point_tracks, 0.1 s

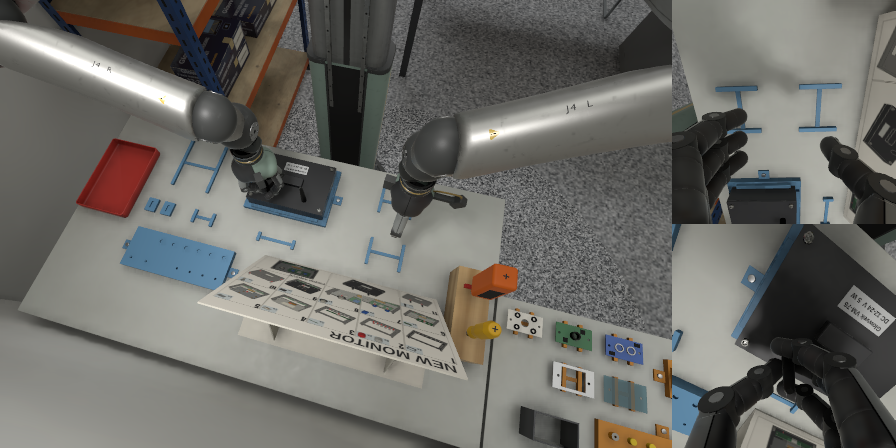R -168 -88 787, 2 34 94, 92 -37 12, 6, tips 0 -8 144, 23 -2 143, 0 15 147, -23 -1 143. L 142 -22 708, 2 34 94, -36 88 -31, 69, tips 0 44 145, 23 -43 147, 0 -43 147, -23 -43 147. Base. Camera 789, -2 -35 -94
0: (251.3, 159.7, 0.674)
1: (259.1, 188.0, 0.785)
2: (269.4, 184.2, 0.788)
3: (0.000, -0.008, 0.144)
4: (0.023, -0.002, 0.143)
5: (0.000, 0.015, 0.147)
6: (-0.023, -0.001, 0.143)
10: (412.1, 188.1, 0.596)
11: (394.8, 231.1, 0.695)
12: (407.3, 195.1, 0.722)
13: (0.000, 0.044, 0.145)
14: (0.023, -0.043, 0.147)
15: (0.000, -0.043, 0.147)
16: (-0.023, -0.043, 0.147)
base: (0.000, 0.000, 0.000)

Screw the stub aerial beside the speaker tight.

0: (251.5, 159.4, 0.674)
1: (260.3, 185.7, 0.787)
2: (268.6, 185.8, 0.786)
3: (0.000, 0.004, 0.138)
5: (0.000, 0.003, 0.143)
10: (412.2, 188.1, 0.596)
11: (394.8, 231.2, 0.695)
12: (407.4, 195.0, 0.722)
